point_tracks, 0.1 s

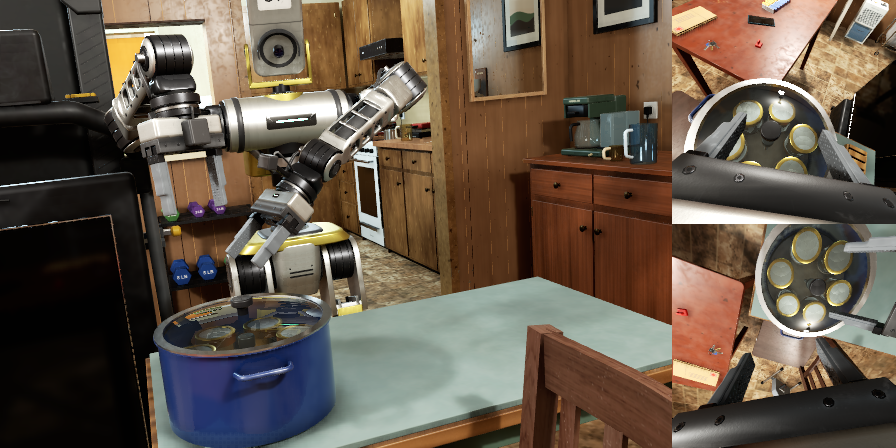R -203 -31 897, 18 98 8, 66 -18 73, 78. L -147 50 1025, -57 77 -28, -55 -11 83, 91. Base. Camera 492, -9 -98 -18
0: (178.0, 118.4, 0.887)
1: (165.1, 206.6, 0.861)
2: (221.3, 196.3, 0.933)
10: (289.1, 197.9, 1.058)
11: (231.9, 248.4, 1.071)
12: (260.7, 258.6, 0.978)
base: (0.000, 0.000, 0.000)

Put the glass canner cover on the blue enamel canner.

0: (178.0, 118.5, 0.887)
1: (165.0, 206.8, 0.861)
2: (221.3, 196.4, 0.932)
10: (289.8, 192.9, 1.060)
11: (232.7, 243.2, 1.074)
12: (261.8, 253.0, 0.980)
